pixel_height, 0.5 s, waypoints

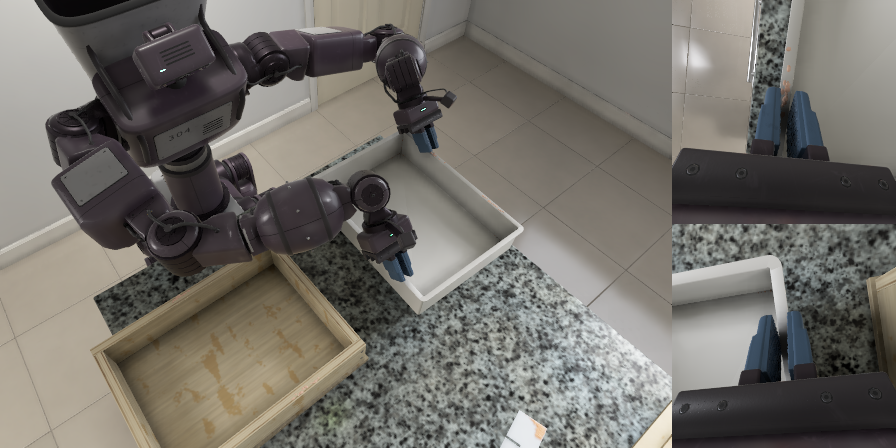R 121 782 459, 38 76 -53, -80 -1 -60, 10. L 213 783 802, 38 76 -53, -80 -1 -59, 10. Camera 915, 0 81 59, 100 0 0

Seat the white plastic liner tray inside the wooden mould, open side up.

R344283194500518500490 L408150193500518499490
